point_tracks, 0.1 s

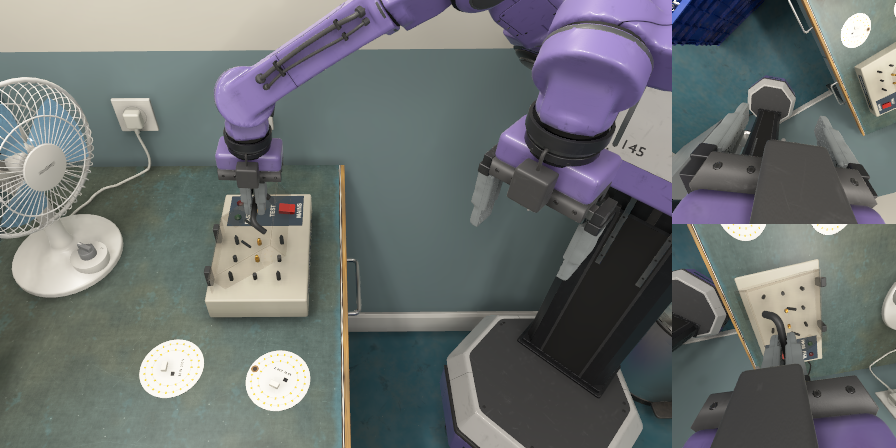R -134 -33 862, -4 67 74, -100 -3 -3, 10. L 198 13 547, 0 68 73, -71 -51 48, 94. Camera 819, -1 -68 -73
0: (248.4, 146.3, 0.773)
1: (263.3, 203.4, 0.862)
2: (245.1, 202.7, 0.861)
10: (559.3, 145.2, 0.458)
11: (477.9, 208.1, 0.574)
12: (574.2, 265.5, 0.519)

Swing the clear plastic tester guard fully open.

0: (213.9, 132.9, 0.757)
1: (229.2, 192.8, 0.845)
2: (211.2, 191.8, 0.843)
10: (556.8, 145.9, 0.459)
11: (476.2, 208.7, 0.574)
12: (572.2, 265.9, 0.519)
